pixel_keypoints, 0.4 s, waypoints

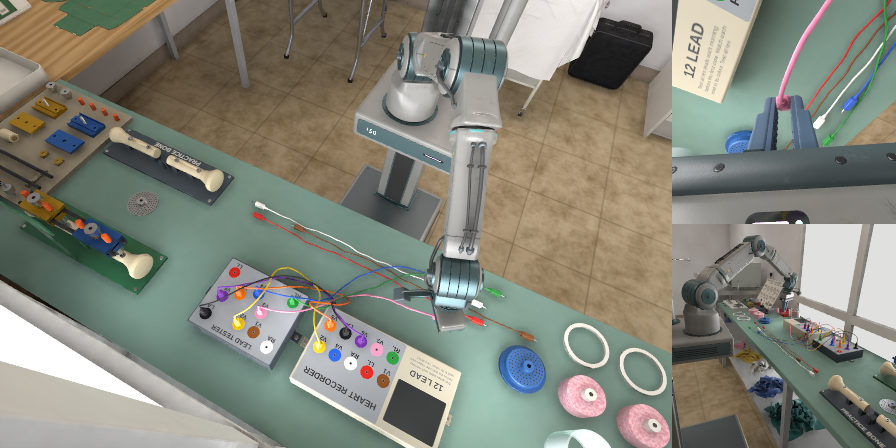R 221 196 821, 10 49 87, -10 -86 50, 12. Base. Camera 958, 5 -51 -86

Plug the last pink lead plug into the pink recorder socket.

R609610476583651471578638463 B500500500
